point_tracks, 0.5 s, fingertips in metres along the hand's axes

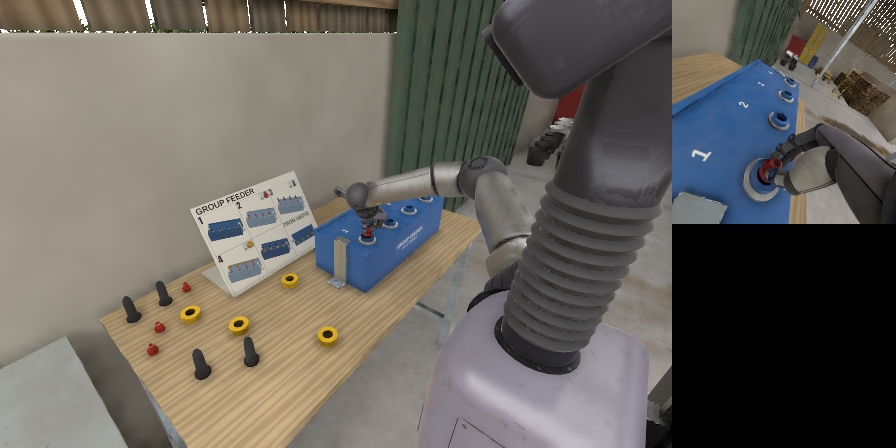R 102 13 1005, -17 68 71, 83 -29 48, 10, tips 14 27 105, 21 49 106, 5 50 105, -8 35 50. Base. Camera 713, 0 -86 -50
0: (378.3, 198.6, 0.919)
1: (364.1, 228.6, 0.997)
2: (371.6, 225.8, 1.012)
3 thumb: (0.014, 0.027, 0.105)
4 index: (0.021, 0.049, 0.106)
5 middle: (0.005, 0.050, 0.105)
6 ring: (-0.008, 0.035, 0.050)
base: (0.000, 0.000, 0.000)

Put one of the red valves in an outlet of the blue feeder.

0: (378.2, 202.5, 0.925)
1: (365.3, 231.5, 1.005)
2: (370.3, 229.6, 1.015)
3 thumb: (0.016, 0.034, 0.103)
4 index: (0.019, 0.044, 0.104)
6 ring: (-0.008, 0.035, 0.049)
